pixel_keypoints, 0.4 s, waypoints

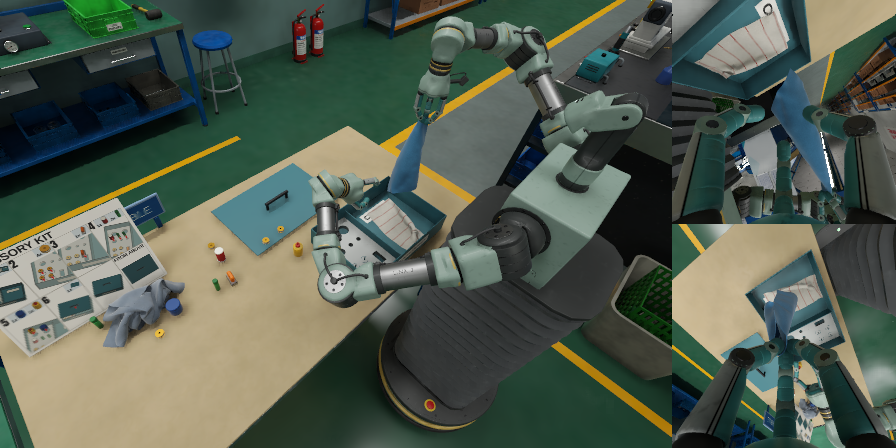R 276 -328 1064, -5 64 77, -28 73 -62, 0, tips 0 -8 149, 7 6 149, -3 5 146. L 101 -114 1136, 56 -6 83, -69 -58 43, 50, tips 0 33 147, 29 -17 146, -28 -17 146. Base. Camera 1062, 5 -64 -77

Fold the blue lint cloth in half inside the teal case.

R598286500588337503587345497t500516491i483488488m513490491 L510446500523440498536455502t500500500i500500500m500500500
